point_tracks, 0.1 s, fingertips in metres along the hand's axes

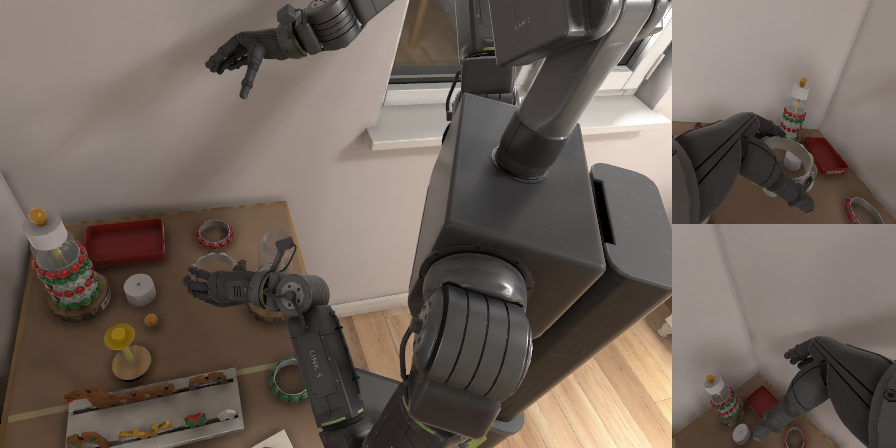R -183 -246 766, -62 76 16, -65 -63 43, 81, tips 13 -10 103, 18 89 104, 3 90 105, -11 90 102, -24 88 86. L -219 82 835, -45 -20 87, 89 -15 43, 81, tips 13 9 104, 18 -84 106, 3 -93 105, -11 -91 101, -23 -84 88. Base. Camera 915, 14 -65 -74
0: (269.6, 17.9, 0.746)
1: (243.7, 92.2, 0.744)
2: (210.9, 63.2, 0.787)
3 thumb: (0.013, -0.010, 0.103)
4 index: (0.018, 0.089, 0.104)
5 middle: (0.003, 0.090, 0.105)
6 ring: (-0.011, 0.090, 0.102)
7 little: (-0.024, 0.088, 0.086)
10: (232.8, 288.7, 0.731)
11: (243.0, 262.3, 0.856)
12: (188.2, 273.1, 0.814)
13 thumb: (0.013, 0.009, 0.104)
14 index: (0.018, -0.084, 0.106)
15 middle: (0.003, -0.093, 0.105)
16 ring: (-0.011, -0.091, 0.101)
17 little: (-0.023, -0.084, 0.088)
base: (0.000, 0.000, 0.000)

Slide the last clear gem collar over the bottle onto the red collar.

0: (269.6, 17.9, 0.746)
1: (243.7, 92.3, 0.744)
2: (210.9, 63.1, 0.787)
10: (245.2, 262.4, 0.702)
11: (261.2, 239.4, 0.826)
12: (210.4, 241.0, 0.797)
13 thumb: (0.012, -0.003, 0.107)
14 index: (0.017, -0.080, 0.107)
15 middle: (0.005, -0.084, 0.106)
16 ring: (-0.010, -0.089, 0.101)
17 little: (-0.023, -0.083, 0.089)
